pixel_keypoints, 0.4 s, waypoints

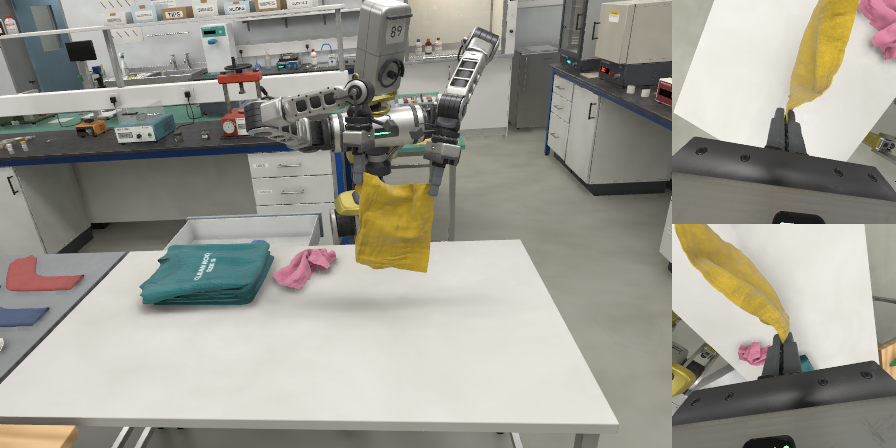R 58 -112 1211, 1 96 28, -35 26 -90, 2. L 244 -83 1226, -18 96 20, -18 -23 96, 2. Base. Camera 1571, -8 -90 -42

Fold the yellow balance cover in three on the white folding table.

R530371523529440522529444515 L605370517601440515603441521 B500500500
